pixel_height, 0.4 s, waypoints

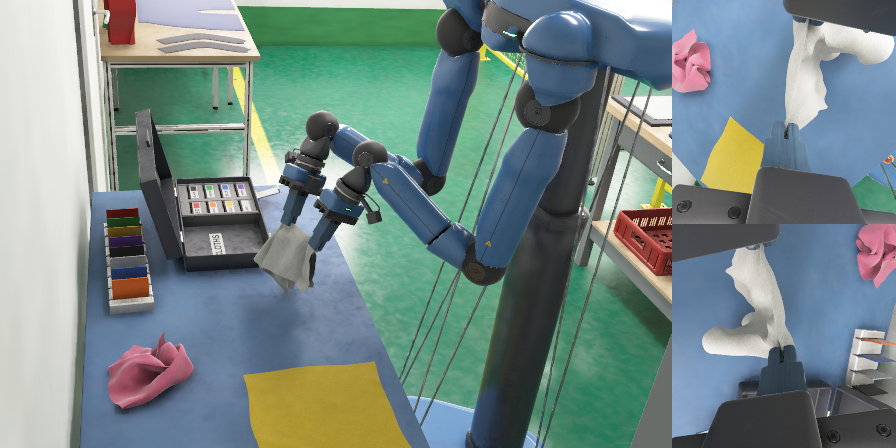R -36 903 1573, -28 89 -37, -73 -44 -53, 2. L 30 904 1481, -44 88 -15, 72 45 52, 2. Base. Camera 1102, 4 50 87, 100 -8 0

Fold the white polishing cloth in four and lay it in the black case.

R291224182502476498498 L327244182502476498498 B500500500
